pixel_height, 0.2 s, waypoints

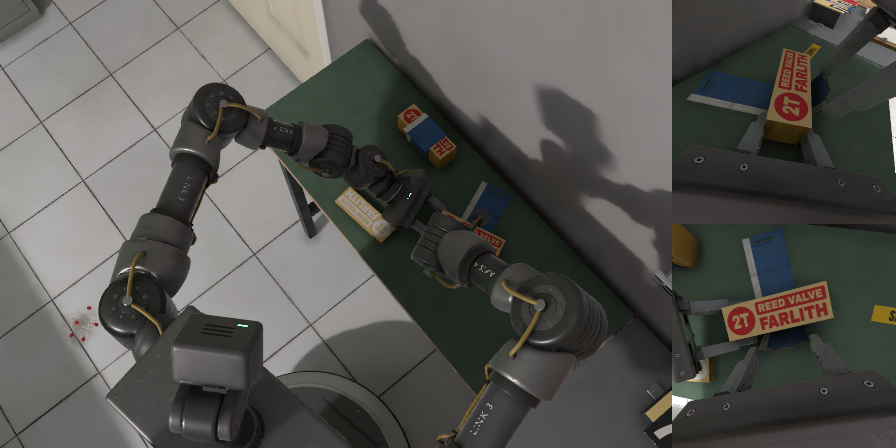R 122 1344 446, 18 94 29, 86 0 -52, 70. L 99 1381 518, 73 52 -43, -51 0 -86, 45. Base. Camera 1400, -8 93 36, 100 9 0

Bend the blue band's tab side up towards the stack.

R458250057512500493496 L442227018499500502494 B500500500
